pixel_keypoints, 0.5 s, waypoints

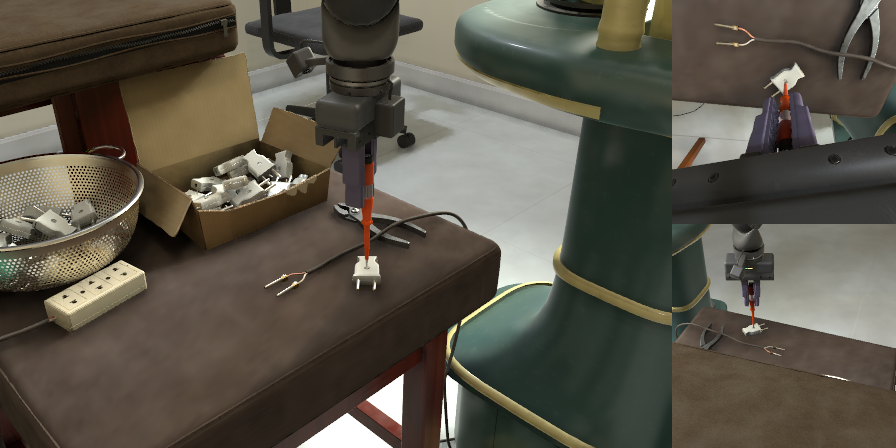R 27 -36 781, 1 87 49, 48 -44 76, 14. Camera 464, -2 -87 -49

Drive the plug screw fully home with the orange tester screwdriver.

R523295501517456506529443495
